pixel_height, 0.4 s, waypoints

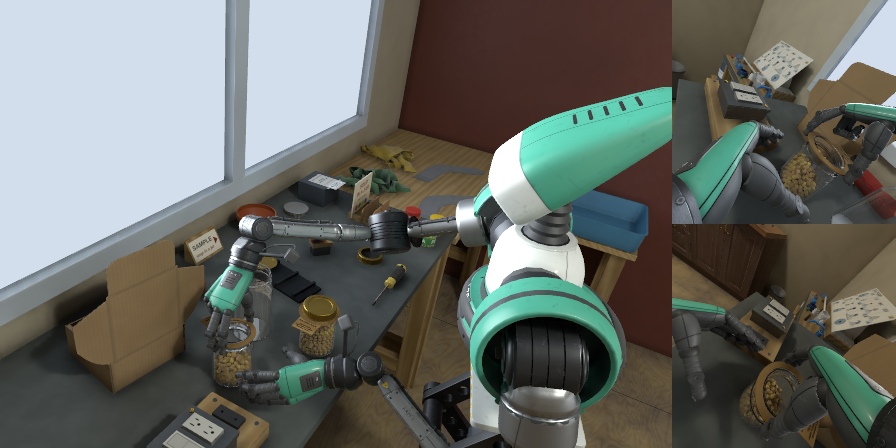R -127 741 831, 7 100 -2, -47 1 -88, 89, tips 15 -6 124, 24 97 125, 6 98 125, -10 42 56, -22 41 51. L -58 773 782, -67 38 64, 68 -1 73, 96, tips 15 12 123, 21 -106 124, 4 -106 125, -13 -107 122, -28 -104 102. Base. Camera 862, 5 49 87, 99 -11 0

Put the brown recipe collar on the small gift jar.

R233333118503500507485t500509502i500494501m500498500r500500500l500500500 L264363090t500500500i500500500m500500500 B500500500
